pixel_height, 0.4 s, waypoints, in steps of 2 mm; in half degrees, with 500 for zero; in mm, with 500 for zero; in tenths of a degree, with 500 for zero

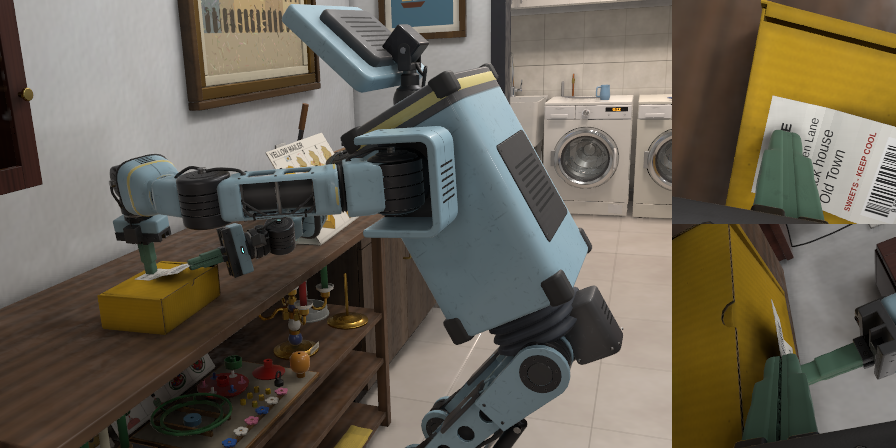R -335 446 1465, -88 14 -44, -19 -98 6, 0. L -435 454 1477, 5 99 12, 94 -1 -33, 0. Base. Camera 1344, -1 25 97, 100 5 0

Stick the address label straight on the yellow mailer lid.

R195261451501500501512 L150271440499502500500 B500500500
